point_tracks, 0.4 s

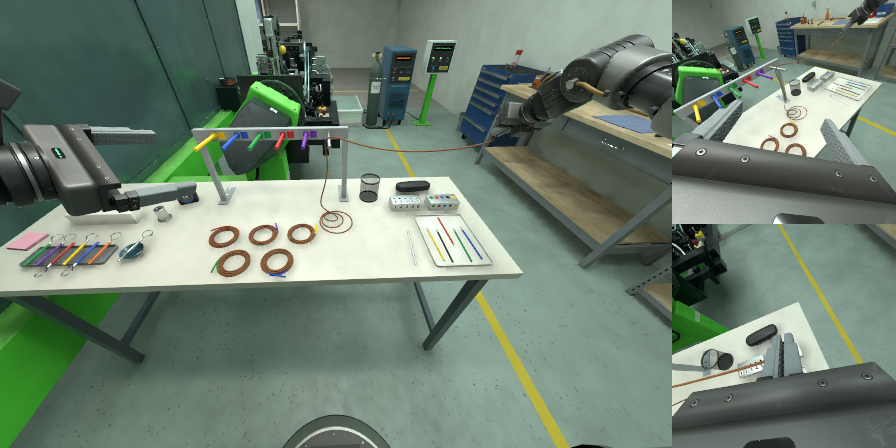R 490 -279 676, 4 -2 100, 99 13 -4, 4. L -266 -97 349, 54 -31 78, 67 71 -19, 110. Camera 1442, 0 -73 -68
0: (530.1, 111.8, 0.557)
1: (493.2, 130.2, 0.677)
2: (501.2, 131.1, 0.676)
10: (44.7, 170.5, 0.255)
11: (187.4, 189.6, 0.337)
12: (143.2, 134.3, 0.361)

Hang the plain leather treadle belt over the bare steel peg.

0: (495.4, 127.5, 0.568)
1: (460.9, 147.1, 0.686)
2: (467.0, 146.9, 0.688)
10: (43.8, 170.7, 0.255)
11: (186.9, 189.7, 0.337)
12: (142.6, 134.4, 0.361)
